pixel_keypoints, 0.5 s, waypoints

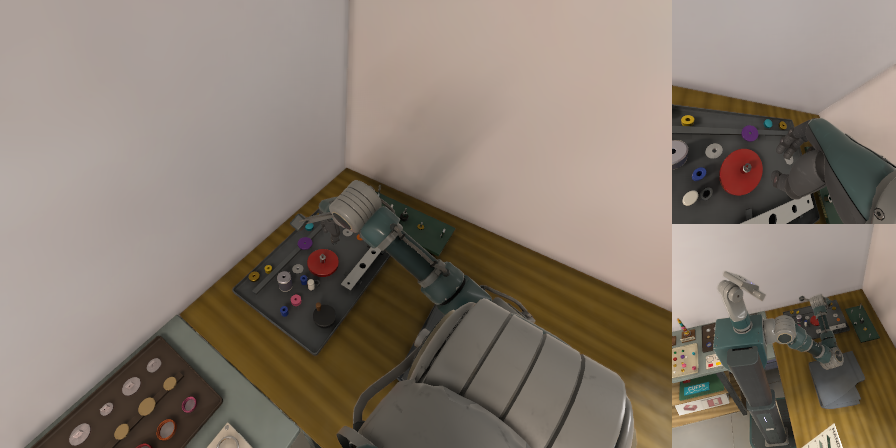R -11 24 745, 1 65 76, -32 -72 62, 25, tips 15 27 124, 24 67 125, 6 67 125, -10 40 66, -22 39 60. Base. Head -46 48. Camera 683, 0 -67 -75

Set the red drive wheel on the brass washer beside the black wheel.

R484484525489543518483520524t500500500i500500500m500499500r500500500l500500500 B500500500
